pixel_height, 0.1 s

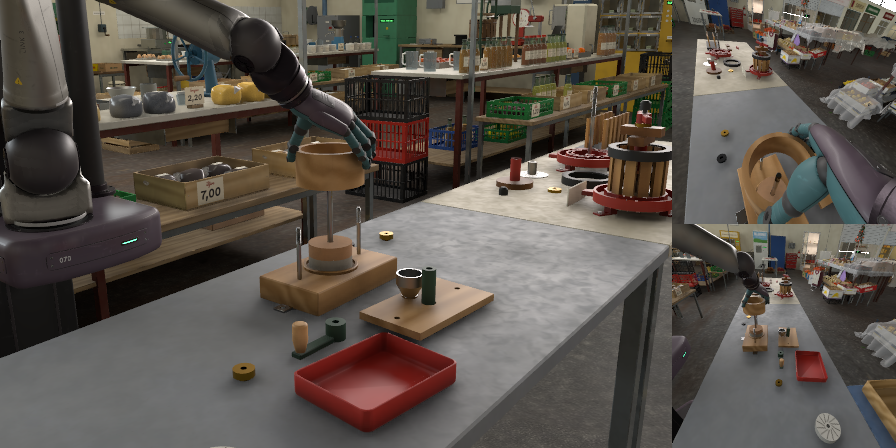R -14 212 1124, -4 90 44, 99 0 10, 96, tips 15 -15 121, 21 111 120, 4 109 124, -13 105 122, -29 103 103. Base. Camera 446, 0 28 96, 100 1 0

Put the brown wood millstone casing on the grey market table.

R321133271500500500499t498515503i500489504m501490502r500497501l500500500 B500500500
